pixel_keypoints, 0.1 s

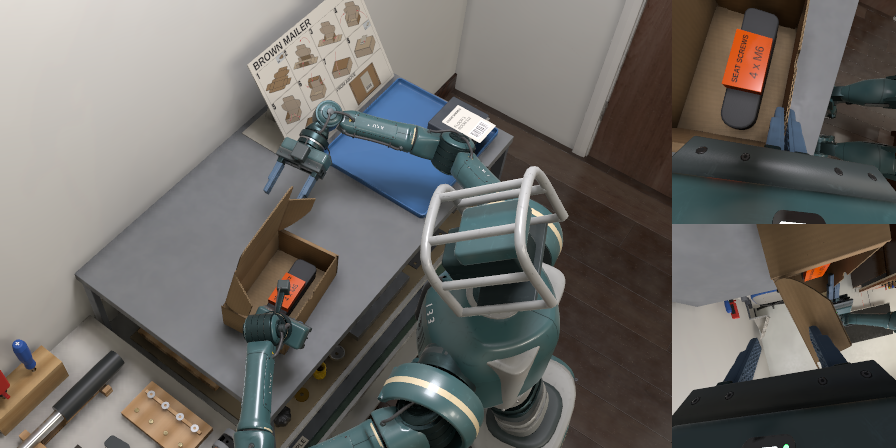R -116 -64 1901, -46 86 -20, 87 40 -29, 68. L -87 217 1842, 25 7 97, 88 40 -26, 3. Base. Camera 1666, 2 -60 -80

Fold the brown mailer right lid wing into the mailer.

R471402491428460490465484489 L441652500462651501455646500 B500500500
